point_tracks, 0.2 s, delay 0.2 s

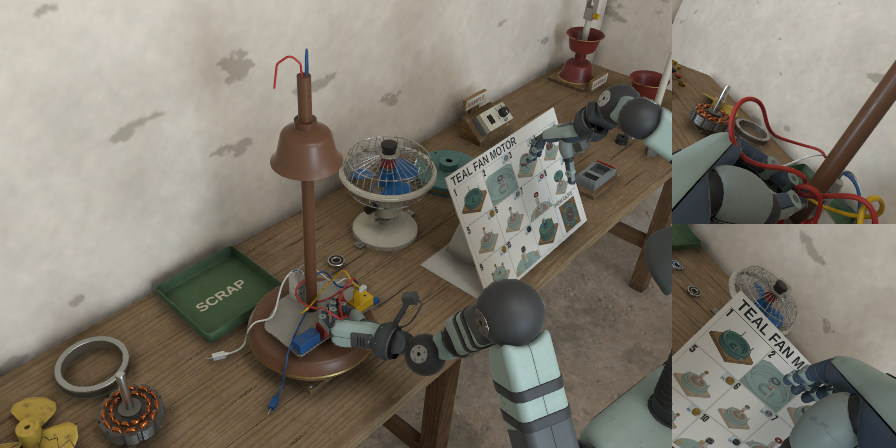R 421 -109 1354, 0 79 61, -60 -49 64, 81, tips 13 -10 103, 18 89 104, 3 90 105, -11 90 102. L -3 148 1268, -35 -46 82, 93 -22 28, 0, tips 13 -36 105, 19 -40 105, 6 -48 106, -8 -37 47. Camera 1060, 0 -79 -61
0: (562.2, 112.8, 1.280)
1: (570.9, 178.8, 1.322)
2: (530.1, 156.2, 1.386)
3: (0.013, -0.010, 0.103)
4: (0.018, 0.089, 0.104)
5: (0.003, 0.090, 0.105)
6: (-0.011, 0.090, 0.102)
10: (358.1, 343.2, 1.170)
11: (338.4, 302.6, 1.271)
12: (328.2, 305.3, 1.265)
13: (0.013, -0.036, 0.105)
14: (0.019, -0.040, 0.105)
15: (0.006, -0.048, 0.106)
16: (-0.008, -0.037, 0.047)

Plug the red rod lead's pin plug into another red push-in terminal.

0: (561.1, 112.9, 1.281)
1: (569.9, 178.8, 1.322)
2: (529.3, 156.2, 1.387)
10: (357.9, 343.7, 1.169)
11: (338.2, 303.9, 1.271)
12: (328.0, 306.7, 1.265)
13: (0.013, -0.030, 0.104)
14: (0.021, -0.049, 0.106)
15: (0.006, -0.053, 0.104)
16: (-0.008, -0.035, 0.052)
